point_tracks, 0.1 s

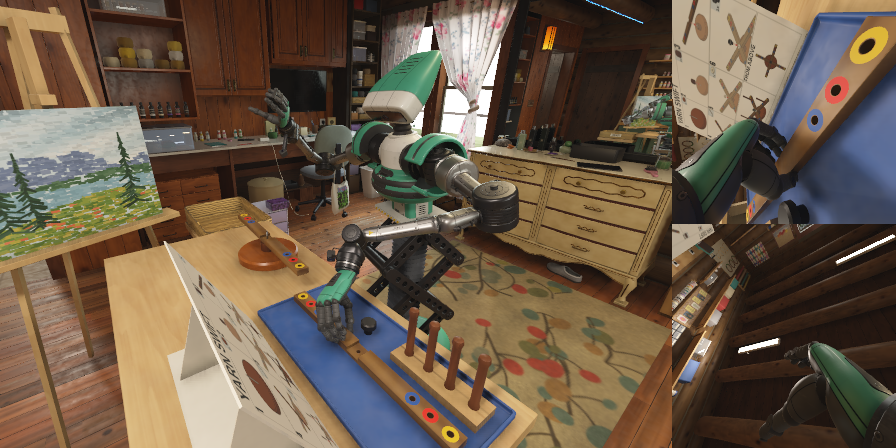R -252 -395 1066, -74 -26 -62, 65 -1 -76, 96, tips 15 -12 123, 21 106 124, 4 106 125, -13 107 122, -28 104 102. L 12 247 737, 30 95 -5, 80 -22 55, 30, tips 16 -25 124, 21 -69 125, 4 -70 125, -12 -63 122, -27 -65 109. Base. Camera 536, 1 -92 -39
0: (288.8, 120.0, 1.141)
1: (250.8, 108.4, 1.110)
2: (267.4, 98.0, 1.022)
3: (0.015, -0.012, 0.123)
4: (0.021, 0.106, 0.124)
5: (0.004, 0.106, 0.125)
6: (-0.013, 0.107, 0.122)
7: (-0.028, 0.104, 0.102)
10: (324.8, 280.6, 0.743)
11: (348.9, 326.9, 0.750)
12: (331.4, 335.8, 0.723)
13: (0.016, -0.025, 0.124)
14: (0.021, -0.069, 0.125)
15: (0.004, -0.070, 0.125)
16: (-0.012, -0.063, 0.122)
17: (-0.027, -0.065, 0.109)
base: (0.000, 0.000, 0.000)

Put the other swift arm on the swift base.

0: (285.8, 113.6, 1.134)
1: (248.6, 123.2, 1.106)
2: (259.4, 99.2, 1.018)
10: (324.7, 280.9, 0.743)
11: (346.4, 328.4, 0.747)
12: (334.1, 334.7, 0.727)
13: (0.018, -0.053, 0.114)
14: (0.021, -0.051, 0.120)
15: (0.004, -0.059, 0.121)
16: (-0.012, -0.062, 0.122)
